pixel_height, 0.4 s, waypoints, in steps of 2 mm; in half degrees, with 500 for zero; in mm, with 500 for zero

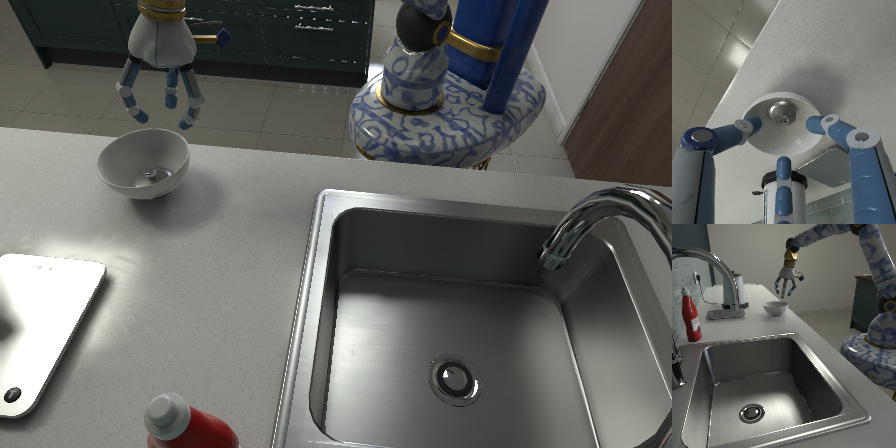R -258 407 565, -20 97 -13, 8 -12 -99, 54, tips 0 -35 147, 30 18 147, -30 17 147. Camera 1454, 2 77 64, 100 -3 0

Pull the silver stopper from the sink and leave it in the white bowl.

R184093533500500500501t500500500i500500500m499500500
